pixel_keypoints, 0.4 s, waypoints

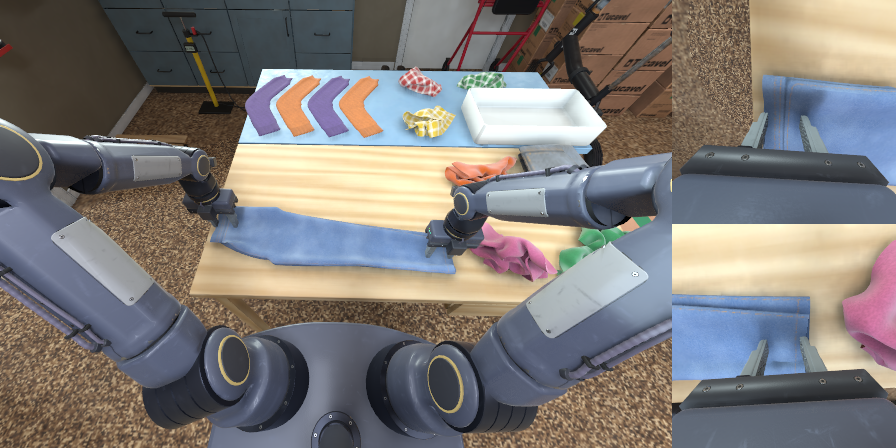R 266 75 687, -1 54 84, 100 4 -2, 45. L -307 -5 738, 0 54 84, 100 3 -2, 45. Base. Camera 1438, 0 -54 -84

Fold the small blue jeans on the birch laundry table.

R619507505590542504612543504 L372457505400498504379497504 B500500500
